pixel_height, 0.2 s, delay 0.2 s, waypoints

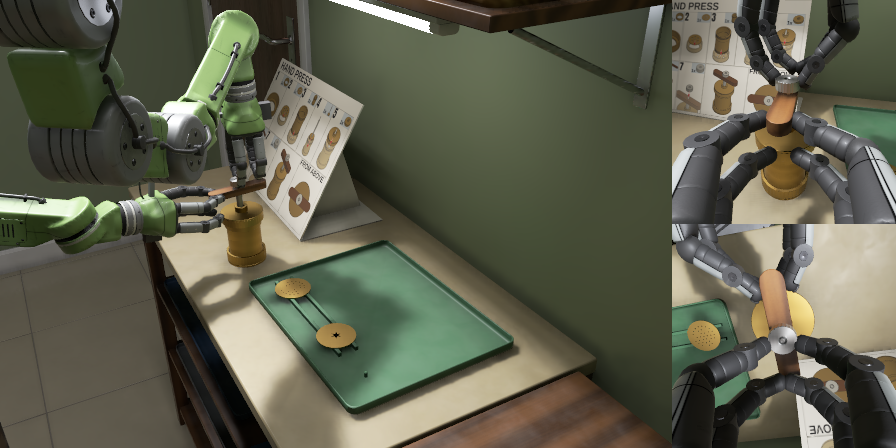R -180 509 1153, 0 100 0, -34 0 94, 18, tips 18 -17 146, 18 16 146, -18 6 142, -18 -5 143. L -244 552 1114, 77 20 61, 62 0 -78, 15, tips 18 12 146, 18 -20 148, -18 -14 147, -18 14 147. Base. Camera 683, -2 47 88, 100 3 0

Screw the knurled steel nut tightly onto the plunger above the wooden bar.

R246176171500501501505t500497500i500503500m500503501r500497501 L213205131500498500485t500481491i500540477m500500500r500500500 B500500500
